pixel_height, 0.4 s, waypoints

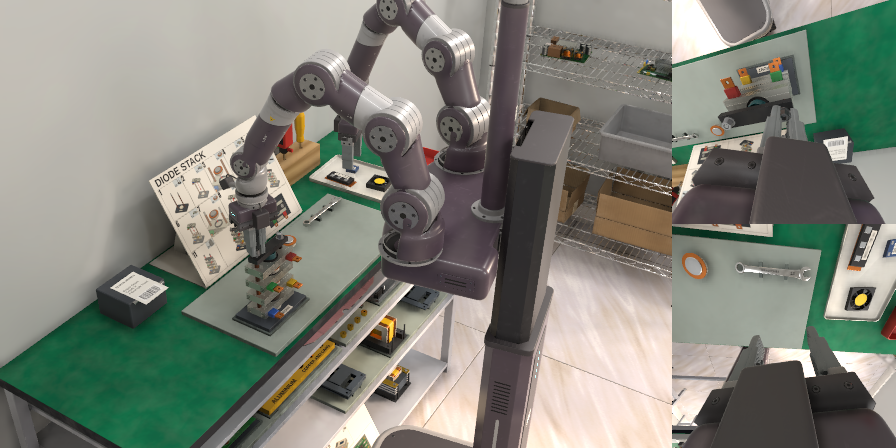R 40 1121 2017, 0 100 1, 30 -1 95, 63. L -181 1105 1578, 1 100 0, -84 1 -55, 12. Base. Camera 1324, 0 55 83, 100 0 0

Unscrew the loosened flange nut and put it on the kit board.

R351157203 L251232256500511500488 B500500500
